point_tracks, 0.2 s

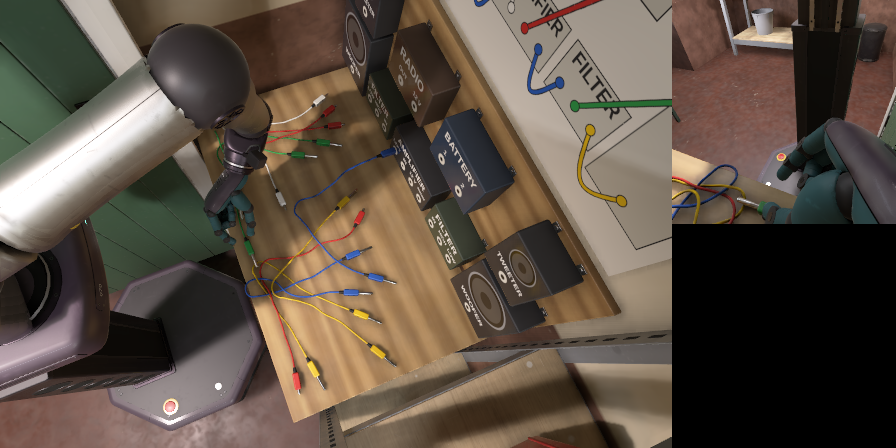R -194 22 856, 27 78 57, -89 43 -17, 13, tips 16 27 124, 15 66 126, 7 44 75, -10 40 66, -21 39 59. Base. Camera 892, 4 -30 -95
0: (213.5, 184.4, 0.788)
1: (246.8, 230.2, 0.859)
2: (231.8, 237.2, 0.853)
3: (0.016, 0.027, 0.124)
4: (0.015, 0.066, 0.126)
5: (0.007, 0.044, 0.075)
6: (-0.010, 0.040, 0.066)
7: (-0.021, 0.039, 0.059)
base: (0.000, 0.000, 0.000)

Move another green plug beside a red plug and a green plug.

0: (212.6, 183.0, 0.782)
1: (246.2, 229.2, 0.853)
2: (231.1, 236.3, 0.847)
3: (0.015, 0.028, 0.124)
4: (0.015, 0.066, 0.125)
